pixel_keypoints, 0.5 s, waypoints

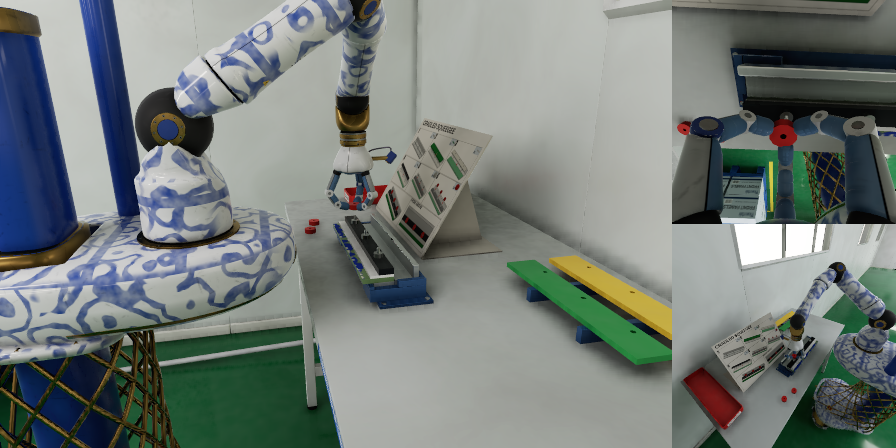R 42 -36 1118, 3 95 31, -31 31 -90, 24, tips 0 -21 132, 17 10 132, -16 11 132. Base. Camera 406, -4 -95 -30

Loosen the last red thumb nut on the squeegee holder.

R503386563510457548499460574t500506498i491497495m508494495 B500500500
